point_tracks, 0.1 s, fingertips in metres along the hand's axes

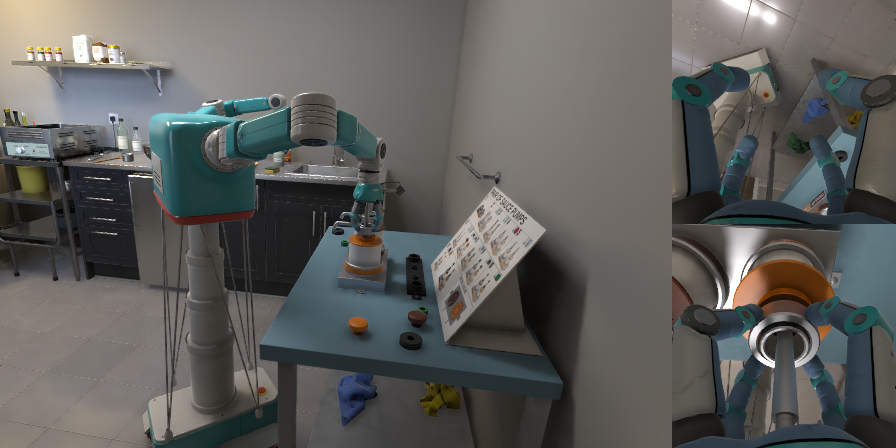R 87 4 1116, -3 96 29, -78 16 -60, 46, tips 0 -29 122, 30 0 122, 0 30 122, -30 0 122. L -267 -336 1796, -4 95 30, 50 -24 83, 70, tips 0 42 123, 41 0 123, 0 -41 123, -42 0 123. Base. Camera 500, 4 -95 -29
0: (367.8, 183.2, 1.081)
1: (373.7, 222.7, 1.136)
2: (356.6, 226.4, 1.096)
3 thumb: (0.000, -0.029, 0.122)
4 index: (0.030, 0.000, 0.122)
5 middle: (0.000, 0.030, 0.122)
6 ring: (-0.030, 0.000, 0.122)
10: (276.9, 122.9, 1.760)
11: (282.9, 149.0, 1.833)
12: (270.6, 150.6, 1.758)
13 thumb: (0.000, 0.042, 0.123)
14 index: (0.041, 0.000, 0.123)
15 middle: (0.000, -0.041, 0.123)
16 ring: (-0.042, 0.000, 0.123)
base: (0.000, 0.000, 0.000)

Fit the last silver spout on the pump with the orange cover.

0: (367.8, 185.8, 1.083)
1: (371.9, 225.5, 1.134)
2: (358.7, 228.5, 1.103)
3 thumb: (0.000, -0.013, 0.115)
4 index: (0.006, 0.000, 0.112)
5 middle: (0.000, 0.006, 0.112)
6 ring: (-0.006, 0.000, 0.112)
10: (276.8, 122.9, 1.760)
11: (282.8, 149.1, 1.833)
12: (270.6, 150.6, 1.758)
13 thumb: (0.000, 0.041, 0.123)
15 middle: (0.000, -0.042, 0.123)
